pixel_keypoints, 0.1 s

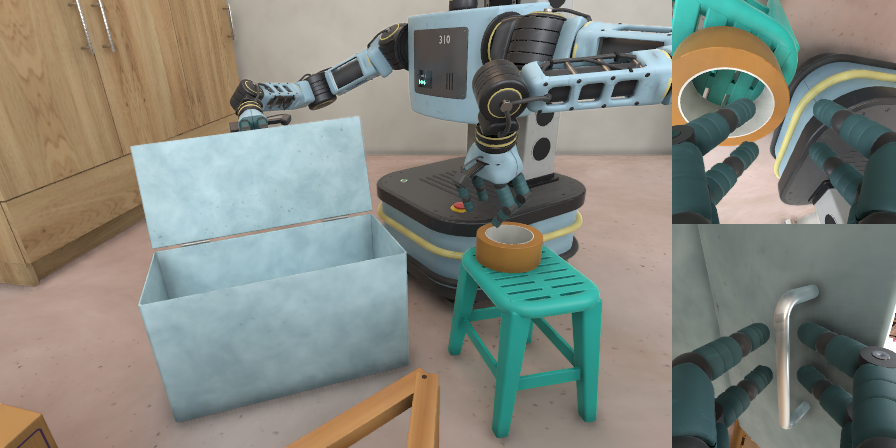R -165 -148 952, 25 75 -62, 2 -64 -77, 19, tips 19 -18 131, 19 17 131, -19 18 131, -19 -17 131. L 268 -30 763, 18 70 69, -62 -46 64, 40, tips 19 28 131, 19 -28 131, -19 -28 131, -19 28 131. Camera 640, -8 -91 -40

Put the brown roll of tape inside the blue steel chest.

R416347500424409503422385498t500498500i500501500m500502500r500498500 L656389499t500500500i500499501m500499501r500500500
